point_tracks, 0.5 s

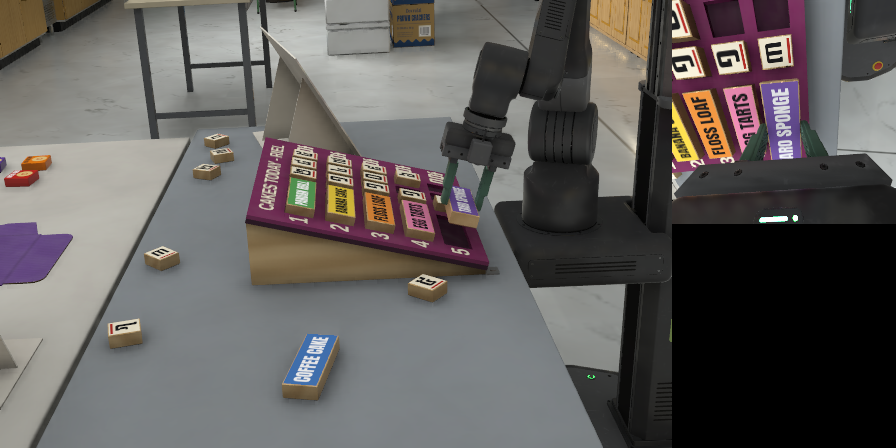R 210 -41 1482, -21 90 37, 98 20 6, 45. Base. Camera 1424, -5 -93 -38
0: (480.2, 130.5, 1.437)
1: (442.0, 194.6, 1.480)
2: (479.9, 202.4, 1.483)
base: (0.000, 0.000, 0.000)

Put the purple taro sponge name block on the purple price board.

0: (478.2, 139.9, 1.438)
1: (443.7, 204.5, 1.481)
2: (475.1, 210.5, 1.486)
